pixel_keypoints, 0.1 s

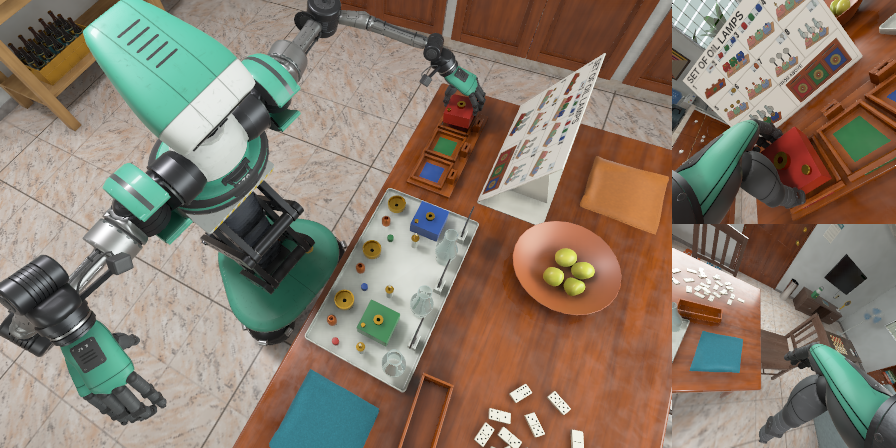R -309 238 657, 10 47 88, 53 72 -44, 96, tips 15 -12 123, 21 106 124, 4 106 125, -13 107 122, -28 104 102. L 398 -373 1297, 18 43 88, -86 -36 35, 78, tips 16 -2 125, 21 -95 125, 4 -95 125, -13 -95 122, -28 -92 108. Base. Camera 1092, -10 -47 -88

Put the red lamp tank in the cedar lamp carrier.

R264698500t500500500i500500500r500500500 L627286504610321502635332506t501467498i499517500m500510499r501505500l500500500 B500500500
